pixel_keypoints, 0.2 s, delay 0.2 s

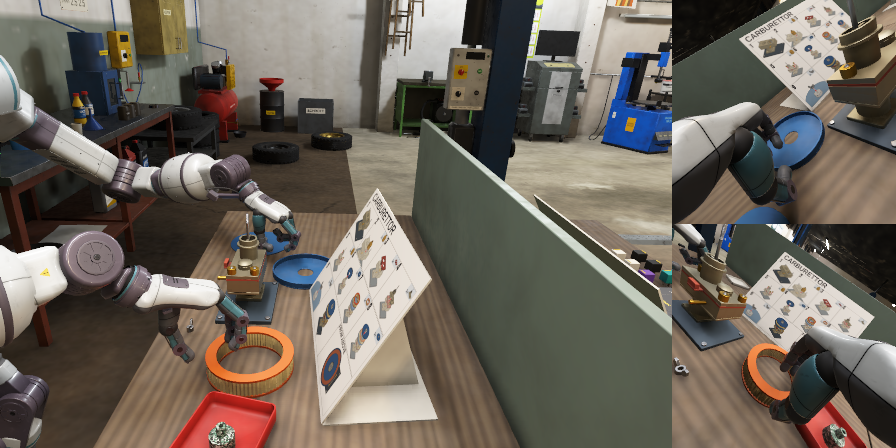R -221 210 803, 17 88 44, 92 -30 26, 55, tips 21 20 153, 30 94 155, 6 98 155. L -151 74 1239, 16 95 27, -92 4 40, 19, tips 24 -30 134, 25 -86 135, 9 -55 93. Base. Camera 578, 3 -93 -38

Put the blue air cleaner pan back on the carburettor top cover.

R352597503354691503393669502t500501500i500501500m500497500 L435480502438542501449542503t500496499i500504500m500500500
